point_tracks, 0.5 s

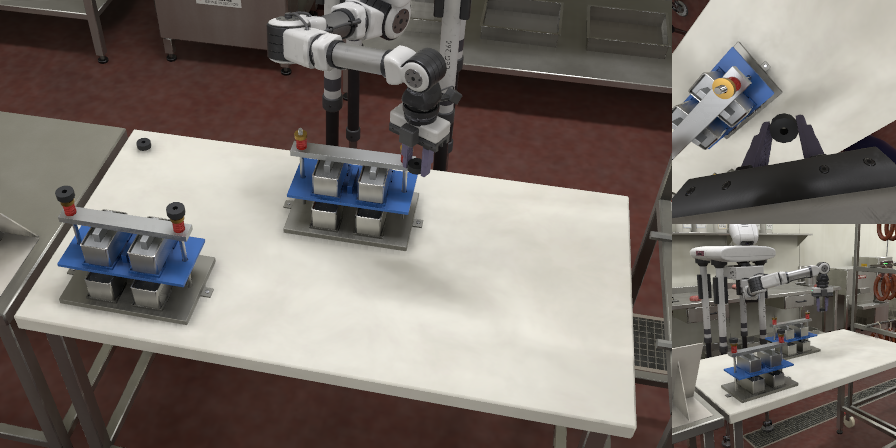R 161 -117 1704, 0 73 68, 77 43 -47, 34. Base. Camera 2140, -1 -72 -69
0: (419.3, 115.4, 1.622)
1: (404.7, 159.0, 1.716)
2: (426.5, 169.8, 1.691)
base: (0.000, 0.000, 0.000)

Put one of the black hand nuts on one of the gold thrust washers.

0: (408.2, 77.3, 1.651)
1: (395.3, 124.1, 1.741)
2: (414.8, 129.4, 1.728)
